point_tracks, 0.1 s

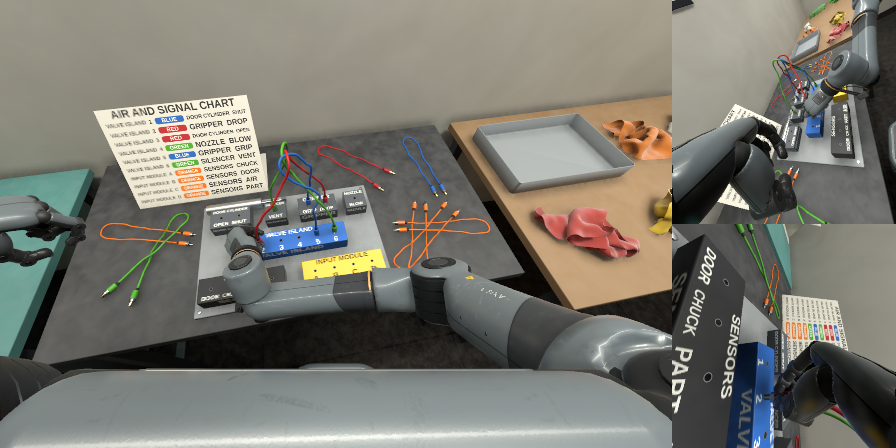R -212 51 708, 27 -6 96, -85 -50 20, 3, tips 17 36 123, 24 52 124, 6 59 125, -13 50 121. L -474 41 458, -1 54 84, -65 64 -42, 10, tips 17 -28 108, 26 -65 110, 6 -44 74, -13 -40 67. Base. Head 0 57. Camera 715, 0 -54 -84
0: (226.2, 249.2, 0.592)
1: (259.3, 244.3, 0.706)
2: (252.6, 239.9, 0.710)
3: (0.017, 0.036, 0.123)
4: (0.024, 0.052, 0.124)
5: (0.006, 0.059, 0.125)
6: (-0.013, 0.050, 0.121)
10: (-15.4, 205.5, 0.357)
11: (51.8, 252.7, 0.451)
12: (70.4, 241.1, 0.464)
13: (0.017, -0.028, 0.108)
14: (0.026, -0.065, 0.110)
15: (0.006, -0.044, 0.074)
16: (-0.013, -0.040, 0.067)
base: (0.000, 0.000, 0.000)
head: (-0.001, 0.999)

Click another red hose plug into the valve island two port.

0: (227.9, 247.1, 0.596)
1: (259.5, 243.1, 0.710)
2: (253.7, 239.3, 0.714)
3: (0.022, 0.063, 0.111)
4: (0.023, 0.041, 0.119)
5: (0.006, 0.041, 0.115)
10: (-15.0, 205.2, 0.357)
11: (51.9, 252.5, 0.451)
12: (70.7, 240.8, 0.464)
14: (0.025, -0.065, 0.109)
16: (-0.013, -0.041, 0.067)
